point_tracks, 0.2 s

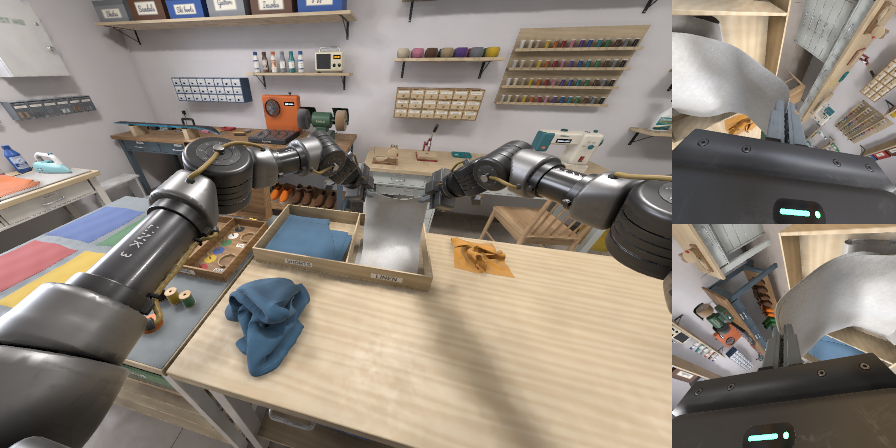R 282 -83 729, -22 13 97, -16 97 -17, 3. L 116 -105 761, 52 23 83, 16 -97 17, 3. Base. Camera 1450, 0 -82 -57
0: (447.7, 186.8, 0.613)
1: (422.0, 194.1, 0.731)
2: (421.3, 200.8, 0.727)
10: (353.2, 178.4, 0.662)
11: (369.5, 189.1, 0.763)
12: (368.6, 195.4, 0.759)
base: (0.000, 0.000, 0.000)

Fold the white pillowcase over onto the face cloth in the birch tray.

0: (445.8, 191.3, 0.627)
1: (421.0, 197.1, 0.744)
2: (420.4, 202.9, 0.742)
10: (353.4, 182.5, 0.675)
11: (369.1, 191.9, 0.777)
12: (368.3, 197.5, 0.774)
